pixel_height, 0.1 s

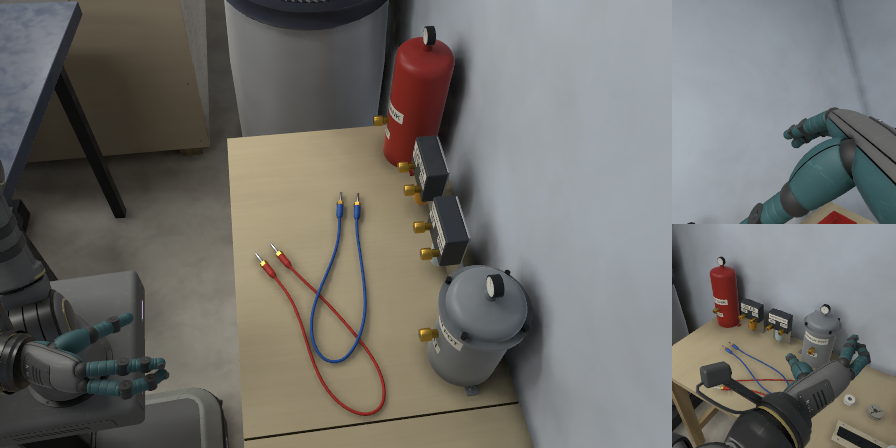R -195 617 266, 83 29 48, 56 -38 -74, 81, tips 13 -10 103, 18 89 104, 3 90 105. Base. Camera 1130, 2 82 57, 100 -3 0

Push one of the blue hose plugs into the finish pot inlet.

R139340513500500500500 B519545509
